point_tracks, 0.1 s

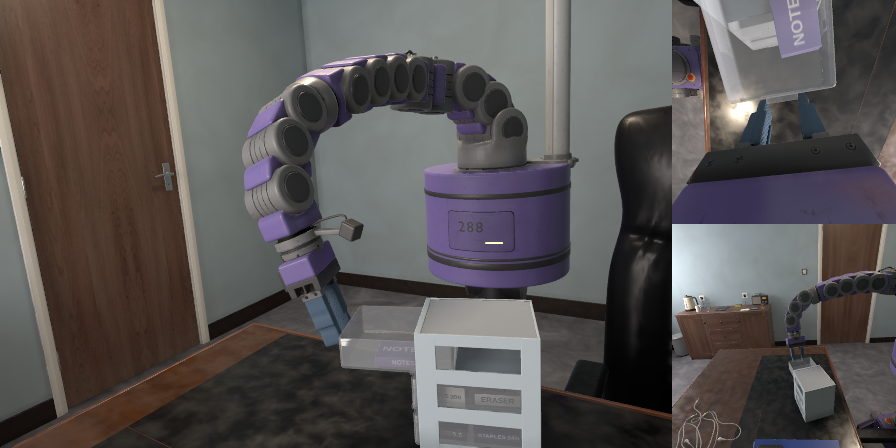R 2 154 721, 39 92 8, -28 21 -94, 39. Camera 430, -8 -98 -19
0: (304.0, 253.3, 0.711)
1: (342.0, 320.0, 0.749)
2: (330.5, 336.5, 0.694)

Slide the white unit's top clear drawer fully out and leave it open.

0: (297.5, 253.7, 0.715)
1: (334.8, 321.1, 0.749)
2: (324.2, 335.5, 0.700)
